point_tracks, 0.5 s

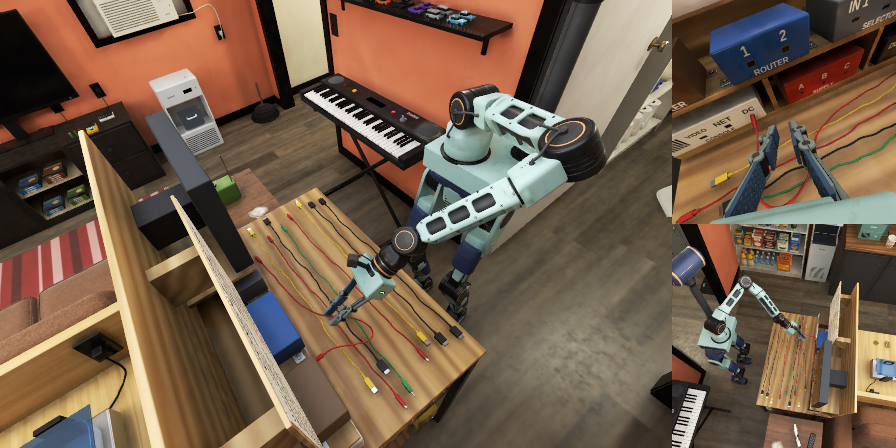R -5 235 845, -63 70 35, -38 -66 65, 21. Base. Camera 889, -11 -66 -74
0: (363.4, 284.2, 0.803)
1: (336.0, 320.0, 0.832)
2: (330.2, 306.7, 0.858)
base: (0.000, 0.000, 0.000)

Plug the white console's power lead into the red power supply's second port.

0: (350.6, 256.9, 0.870)
1: (321.3, 283.2, 0.916)
2: (320.5, 271.0, 0.943)
